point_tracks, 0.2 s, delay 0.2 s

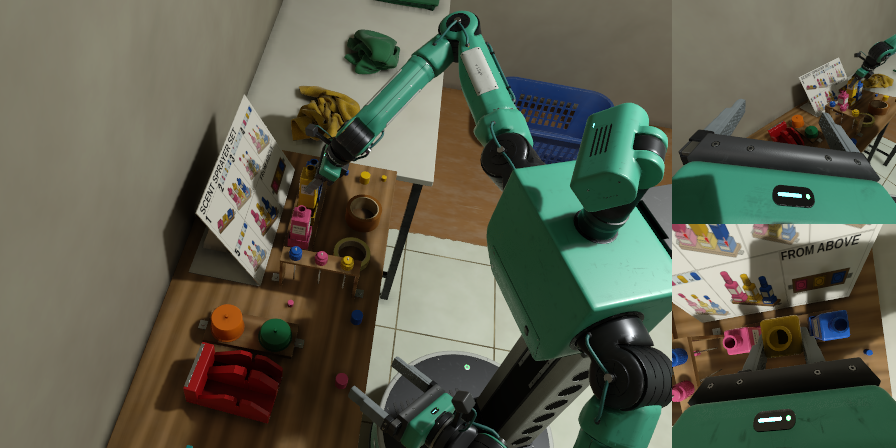R -64 -113 1674, -53 46 72, 17 -77 62, 45. L 71 258 1052, -72 -51 47, 64 -24 73, 110. Camera 1426, 9 -60 -79
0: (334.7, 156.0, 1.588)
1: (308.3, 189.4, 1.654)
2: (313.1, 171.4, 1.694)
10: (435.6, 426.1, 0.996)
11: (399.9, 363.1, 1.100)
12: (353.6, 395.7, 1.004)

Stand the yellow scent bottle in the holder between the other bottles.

0: (333.9, 158.2, 1.593)
1: (308.0, 190.0, 1.662)
2: (312.1, 174.7, 1.696)
10: (436.1, 426.2, 0.996)
11: (400.4, 363.1, 1.100)
12: (354.2, 395.8, 1.004)
